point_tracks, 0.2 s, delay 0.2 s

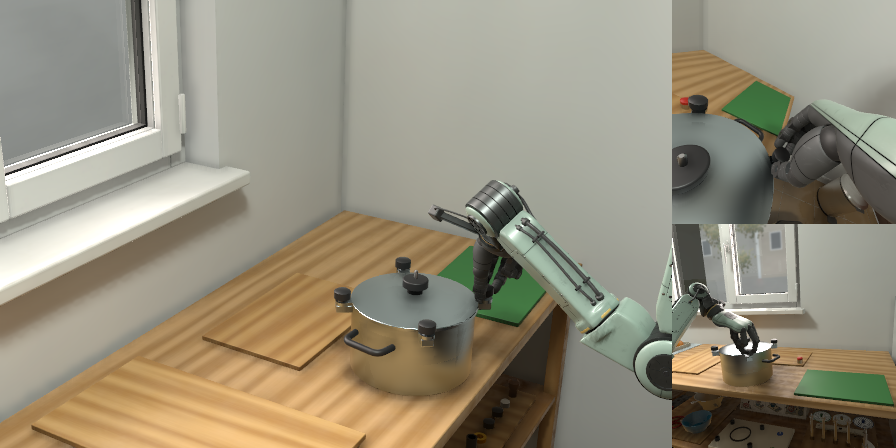R 267 111 1682, -12 83 54, 55 -40 74, 22, tips 19 35 149, 31 76 151, 8 75 150, -14 51 67. Base. Camera 1662, 2 -93 -37
0: (499.8, 229.7, 1.618)
1: (480.0, 291.0, 1.667)
2: (490.1, 280.4, 1.698)
3: (0.019, 0.035, 0.149)
4: (0.031, 0.076, 0.151)
5: (0.008, 0.075, 0.150)
6: (-0.014, 0.051, 0.067)
base: (0.000, 0.000, 0.000)

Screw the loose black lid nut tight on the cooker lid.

0: (501.2, 227.7, 1.623)
1: (483.9, 292.1, 1.663)
2: (486.1, 278.8, 1.702)
3: (0.019, 0.032, 0.149)
4: (0.032, 0.079, 0.150)
5: (0.008, 0.078, 0.150)
6: (-0.014, 0.051, 0.068)
